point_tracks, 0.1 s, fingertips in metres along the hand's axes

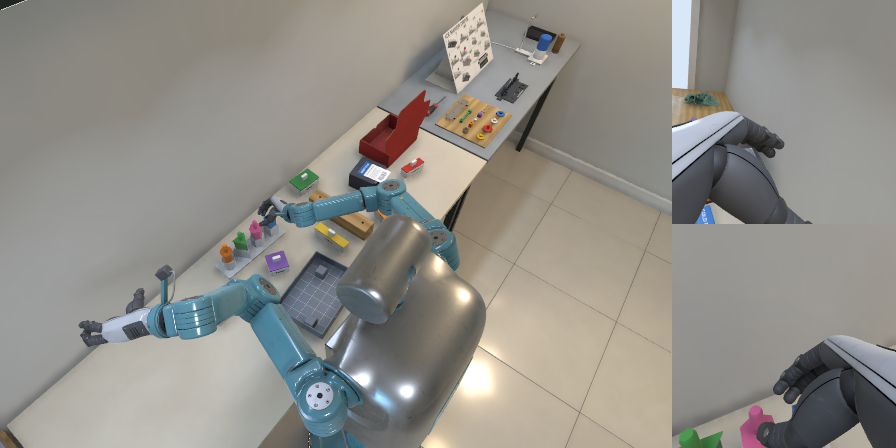R -257 -21 1555, -69 50 53, -12 -80 59, 32, tips 15 23 124, 21 70 126, 4 71 125. L -450 174 906, -59 -18 78, 73 -52 44, 96, tips 15 12 123, 21 -106 124, 4 -106 125. Base. Camera 1381, 3 -61 -79
0: (282.7, 198.7, 1.491)
1: (261.2, 222.8, 1.539)
2: (260.9, 210.9, 1.570)
3 thumb: (0.015, 0.023, 0.124)
4 index: (0.021, 0.070, 0.126)
5 middle: (0.004, 0.071, 0.125)
10: (126.1, 330.7, 0.812)
11: (139.0, 292.0, 0.932)
12: (84.5, 326.8, 0.881)
13 thumb: (0.015, 0.012, 0.123)
14 index: (0.021, -0.106, 0.124)
15 middle: (0.004, -0.106, 0.125)
base: (0.000, 0.000, 0.000)

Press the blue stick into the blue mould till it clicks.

0: (286.7, 194.1, 1.476)
1: (265.0, 218.7, 1.524)
2: (264.6, 206.7, 1.555)
3 thumb: (0.016, 0.024, 0.124)
10: (126.0, 330.8, 0.812)
11: (138.9, 292.0, 0.931)
12: (84.4, 326.9, 0.881)
